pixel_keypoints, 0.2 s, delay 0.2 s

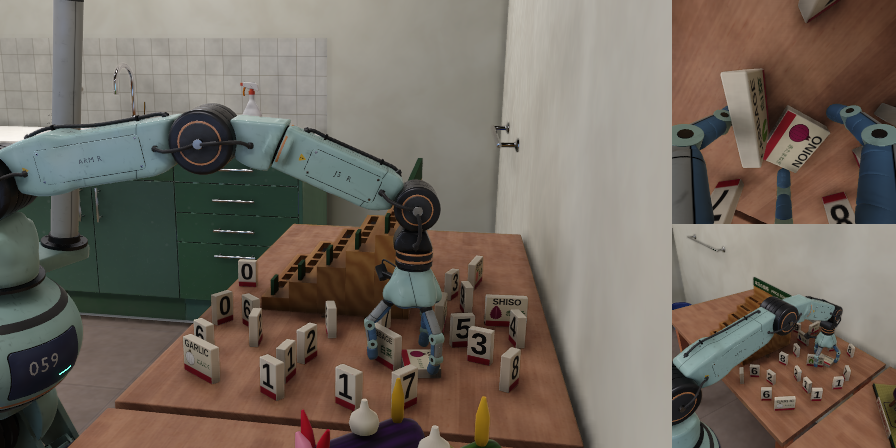R 123 214 1177, -2 97 24, 100 1 2, 106, tips 0 -61 147, 53 30 147, -53 30 147. Base. Camera 1333, 0 -97 -24

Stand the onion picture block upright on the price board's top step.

R575590500537691501608692500t500499500i496498500m504498500
